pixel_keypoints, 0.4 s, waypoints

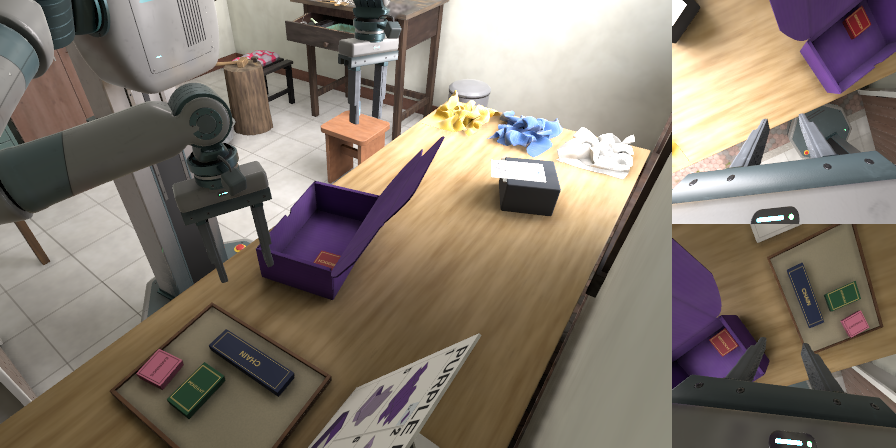R -150 68 710, 11 81 57, -91 31 -26, 66. L 69 -251 992, -1 83 56, -81 32 -49, 56. Base. Camera 617, -4 -77 -63

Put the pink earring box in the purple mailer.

R313543412363635400312626454 L531256500516341500541332500
